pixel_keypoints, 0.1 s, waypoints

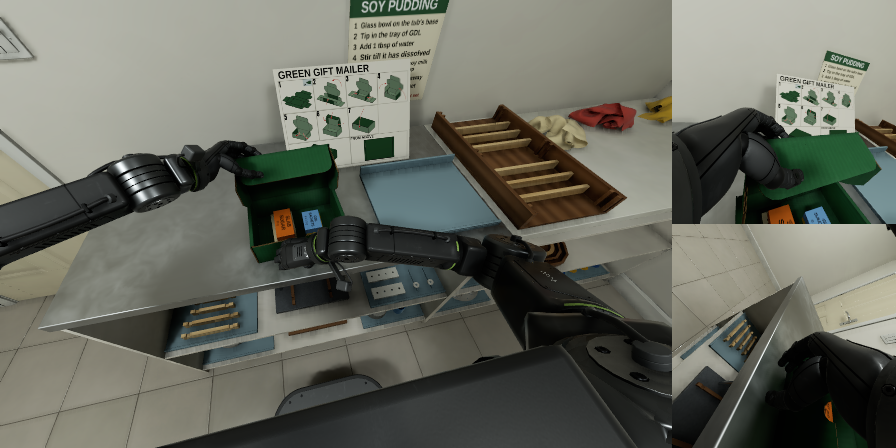R -92 96 575, -10 29 95, -99 5 -13, 36, tips 13 15 105, 18 63 105, 3 64 105, -11 64 102, -23 65 92. L -169 -126 509, 76 12 63, 27 83 -49, 43, tips 13 -12 104, 18 -67 105, 4 -68 105, -10 -68 102, -23 -70 92. Base. Head -12 52. Camera 533, 0 -62 -79

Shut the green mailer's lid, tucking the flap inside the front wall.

R458546502472557501449560502t500500500i500500500m501500500r500500500l499501500 L358410472425442500421409474t497501500i500501500m500499500r500500500l500500500 B500500500
